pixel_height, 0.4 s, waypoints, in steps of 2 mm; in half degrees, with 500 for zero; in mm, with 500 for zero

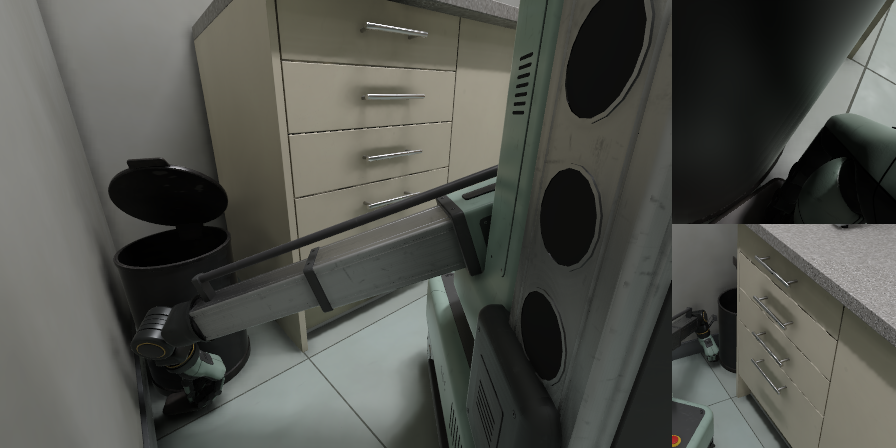R -341 576 516, -36 93 -8, 72 33 61, 0, tips 13 36 124, 21 44 123, 4 45 123, -12 48 120. Camera 612, -2 33 94, 100 5 0

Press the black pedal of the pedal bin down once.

R197400009500500500500t501506498i501506502m500504502r500503501
